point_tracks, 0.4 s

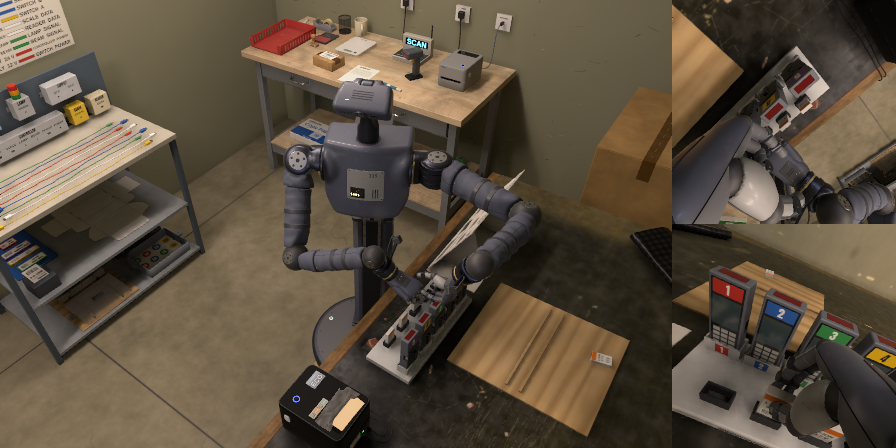R 264 241 1855, 30 59 75, 76 33 -56, 7, tips 15 34 124, 24 56 125, 6 56 125, -10 43 56, -22 42 51. L 250 173 1617, -70 -15 70, -26 -85 -45, 29, tips 15 -16 124, 15 -77 126, 6 -44 74, -10 -40 66, -21 -40 59. Base. Camera 2362, -4 -75 -66
0: (407.9, 277.5, 1.765)
1: (411.9, 294.6, 1.863)
2: (418.8, 297.9, 1.848)
3: (0.015, 0.034, 0.124)
4: (0.024, 0.056, 0.125)
5: (0.006, 0.056, 0.125)
6: (-0.010, 0.043, 0.056)
7: (-0.022, 0.042, 0.051)
10: (457.9, 293.2, 1.534)
11: (420.4, 276.4, 1.606)
12: (423.7, 290.2, 1.628)
13: (0.015, -0.016, 0.124)
14: (0.015, -0.077, 0.126)
15: (0.006, -0.044, 0.074)
16: (-0.010, -0.040, 0.066)
17: (-0.021, -0.040, 0.059)
base: (0.000, 0.000, 0.000)

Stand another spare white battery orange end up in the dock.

0: (407.8, 280.0, 1.772)
1: (412.7, 297.4, 1.868)
2: (417.8, 299.8, 1.856)
3: (0.018, 0.052, 0.117)
4: (0.022, 0.048, 0.122)
5: (0.006, 0.047, 0.121)
6: (-0.011, 0.042, 0.056)
10: (457.7, 293.3, 1.534)
11: (420.3, 276.5, 1.606)
12: (423.6, 290.2, 1.628)
13: (0.015, -0.017, 0.124)
